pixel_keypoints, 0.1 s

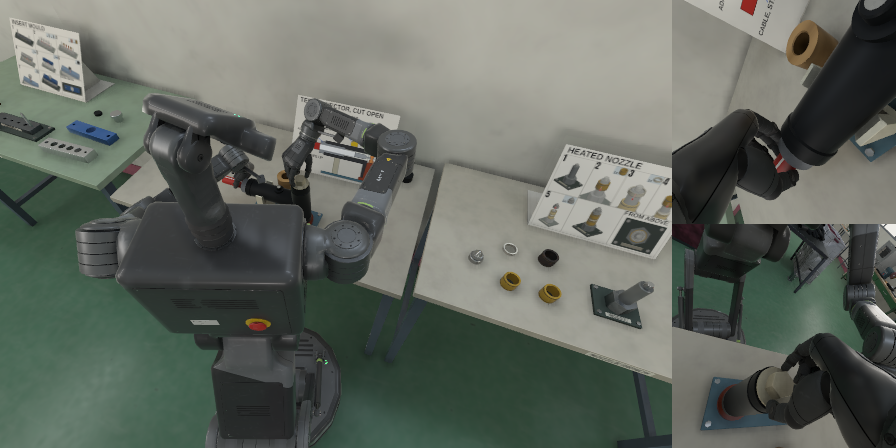R -119 -149 1084, -4 61 79, -68 56 -47, 27, tips 15 18 124, 15 76 126, 6 43 74, -10 40 66, -21 39 60. L -361 -154 1223, -48 55 68, -35 60 -72, 23, tips 15 -27 124, 21 -64 126, 5 -66 125, -13 -61 121, -27 -62 110. Base. Camera 996, 3 -61 -79

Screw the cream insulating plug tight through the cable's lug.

R461389500466425500461437500t500500500i500500500m500500499r500500500l500500500 L413405499401440504405434495t501472490i499520492m500505499r501502500l500500500 B500500500
